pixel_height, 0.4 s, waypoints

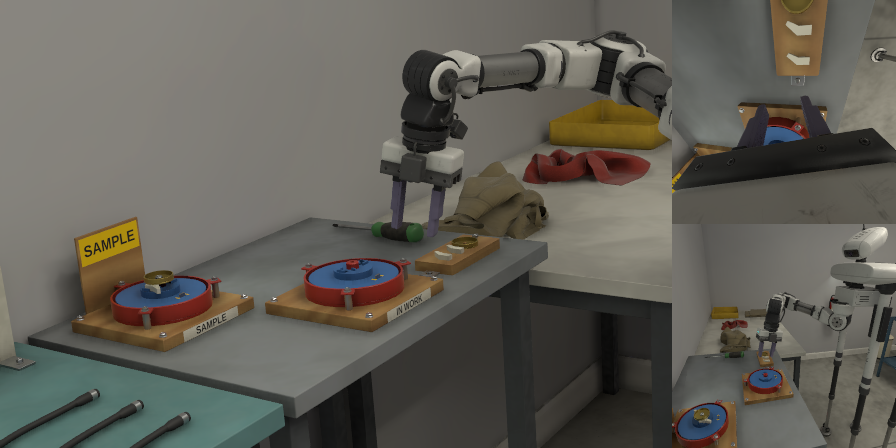R 79 442 1607, -17 98 9, 88 19 -43, 46. Base. Camera 526, -2 26 97, 100 9 0

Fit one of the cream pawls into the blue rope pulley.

R439233055489519481500 B500500500
